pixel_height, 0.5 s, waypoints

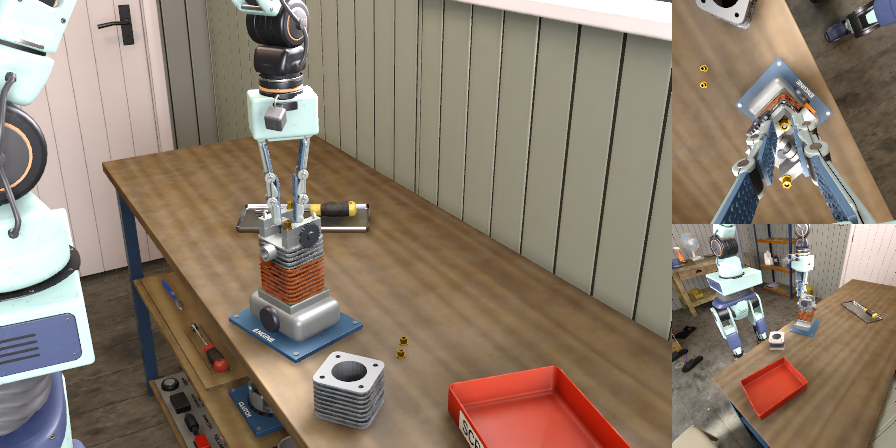R -86 447 1056, -1 100 0, -98 -1 -22, 20. Base. Camera 680, -1 41 91, 100 3 0

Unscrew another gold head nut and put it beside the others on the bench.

R286212226501499499480
